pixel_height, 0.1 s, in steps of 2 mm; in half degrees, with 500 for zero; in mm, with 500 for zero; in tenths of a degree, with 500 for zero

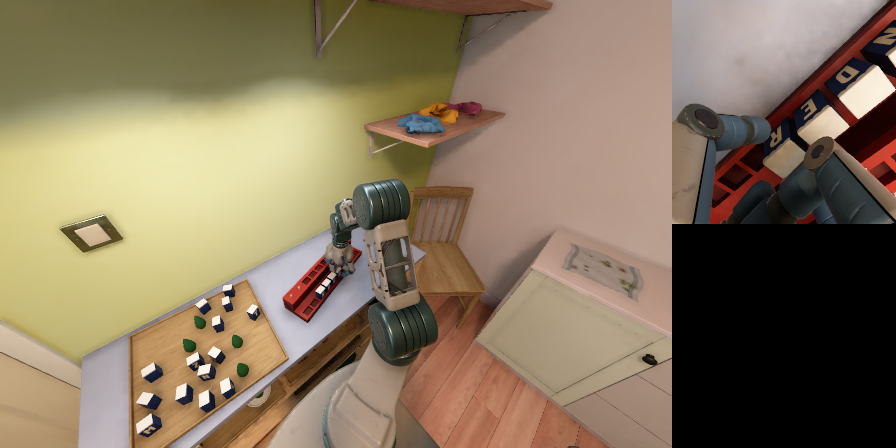R 7 717 604, -5 100 5, -83 -7 55, 35, tips 0 -28 156, -23 0 98, 0 26 158, -21 0 125. Base. Camera 1576, 0 62 78, 100 0 0

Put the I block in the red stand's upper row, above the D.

R337269430500500500497t500502501i500500500m500498499r500500500 B500500500
